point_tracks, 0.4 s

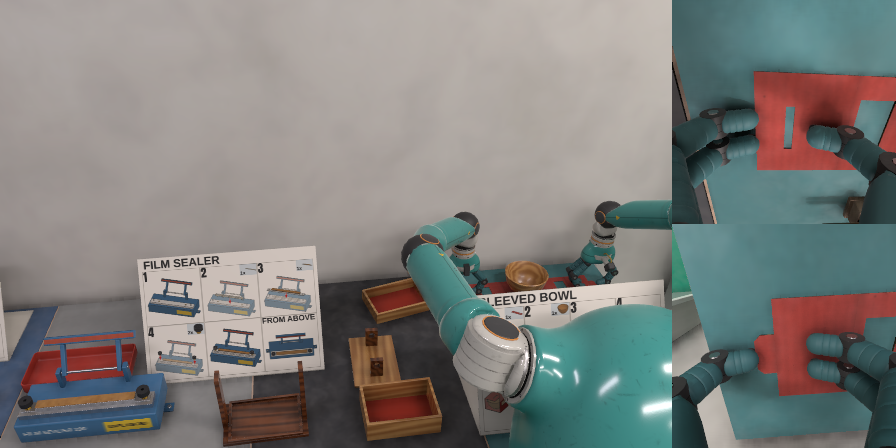R 712 173 1691, -1 84 53, -100 4 -8, 36, tips 0 -28 130, 12 25 131, -12 26 131. L 350 199 1671, 8 83 54, 99 -11 3, 36, tips 0 26 129, 12 -27 131, -12 -27 131. Base. Camera 1094, -3 -84 -55
0: (598.0, 249.5, 1.627)
1: (597.3, 284.0, 1.694)
2: (578.0, 285.0, 1.689)
3: (0.000, -0.028, 0.130)
4: (0.012, 0.025, 0.131)
5: (-0.012, 0.026, 0.131)
10: (462.1, 260.1, 1.606)
11: (470.5, 293.5, 1.672)
12: (450.7, 295.9, 1.671)
13: (0.000, 0.026, 0.129)
14: (0.012, -0.027, 0.131)
15: (-0.012, -0.027, 0.131)
base: (0.000, 0.000, 0.000)

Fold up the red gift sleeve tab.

0: (593.6, 249.4, 1.626)
1: (593.3, 283.5, 1.691)
2: (578.9, 285.0, 1.690)
3: (0.000, -0.021, 0.127)
5: (-0.012, 0.025, 0.131)
10: (463.0, 260.4, 1.607)
11: (468.9, 294.1, 1.673)
12: (454.6, 295.8, 1.672)
14: (0.012, -0.023, 0.130)
15: (-0.012, -0.022, 0.130)
